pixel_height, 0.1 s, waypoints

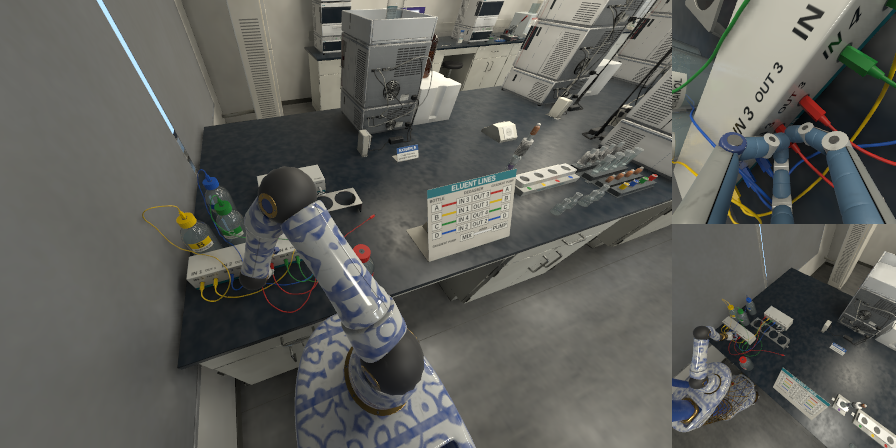R -289 746 428, -27 80 54, 35 60 -72, 0, tips 0 -1 138, 9 4 143, -11 2 144. Base. Camera 796, 0 75 66, 100 0 0

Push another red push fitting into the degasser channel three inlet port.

R258268050501501500500t500494504i492496494m510498494 B500500500
